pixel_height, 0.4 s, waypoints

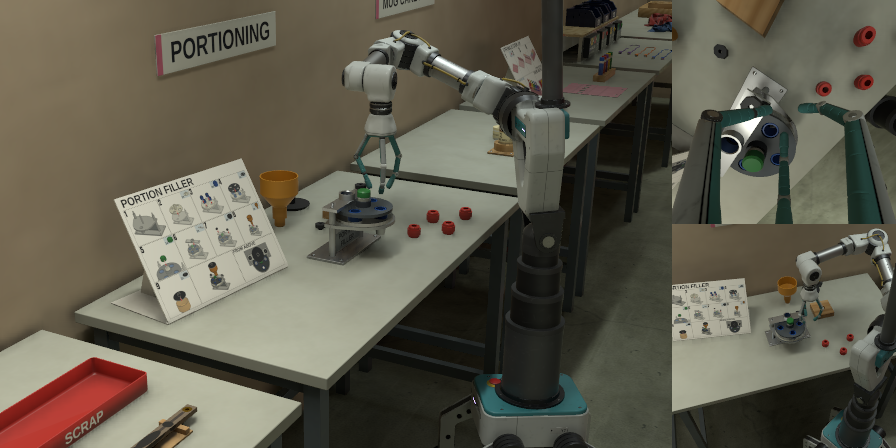R 119 742 2366, 0 100 0, 91 0 -41, 47, tips 0 -27 199, 27 16 200, -27 16 199. Base. Camera 900, 0 34 94, 100 0 0

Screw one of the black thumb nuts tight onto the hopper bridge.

R365186158500499500503t500496501i500500500m500499500 B500501500
